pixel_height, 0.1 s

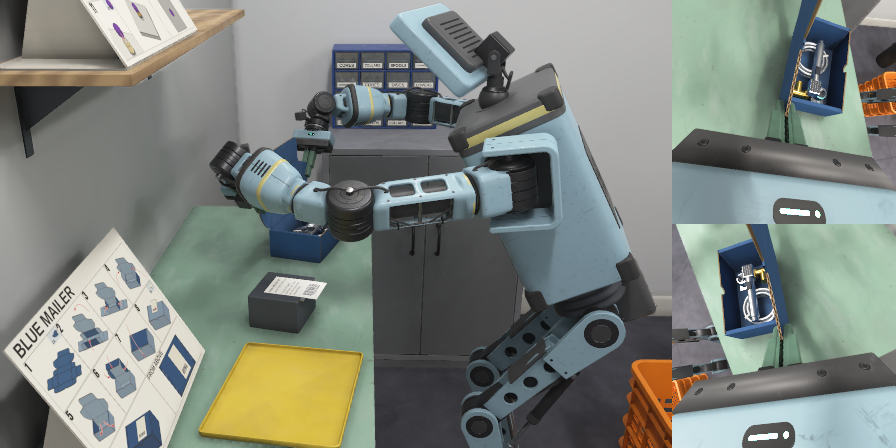R -87 604 1895, -20 75 -63, -94 2 33, 2. L -185 604 1611, 22 75 63, 95 -2 -31, 2. Base. Camera 751, 0 37 93, 100 0 0

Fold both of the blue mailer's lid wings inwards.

R308172147501519503498 L265207147501480503498 B500500500
